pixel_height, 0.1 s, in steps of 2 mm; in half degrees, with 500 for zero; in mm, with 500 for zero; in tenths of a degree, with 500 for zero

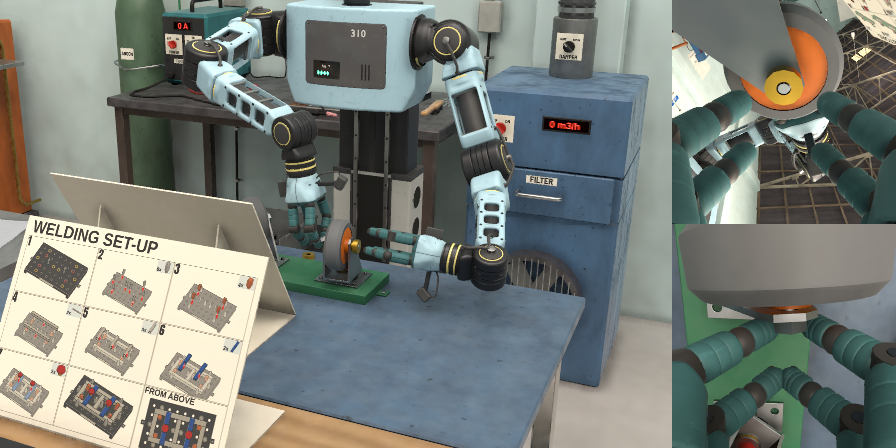R -41 589 1613, 16 98 -7, -36 0 -93, 13, tips 18 -11 129, 19 18 132, -19 4 129, -19 -7 130. L 82 576 1570, -93 -9 36, -31 -33 -89, 38, tips 18 27 131, 19 -27 131, -19 -26 131, -19 26 131. Base. Camera 1495, 0 33 95, 100 -1 0

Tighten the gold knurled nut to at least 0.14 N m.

R312237453499513500487t500509497i500481492m500486492r500514492 L398245458492502497499t500500500i500500500m500500500r500500500 B500500500
